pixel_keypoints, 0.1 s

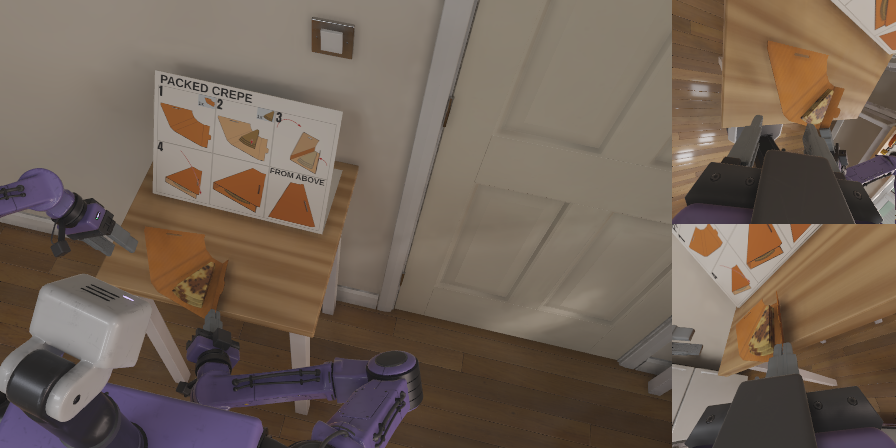R -261 200 1340, -17 -55 81, 80 40 44, 1. L -457 47 1334, 46 53 71, 87 -12 -47, 59. Base. Camera 1272, 3 -52 -85

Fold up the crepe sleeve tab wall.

R369696496371637502378639498 L241486500 B500500500
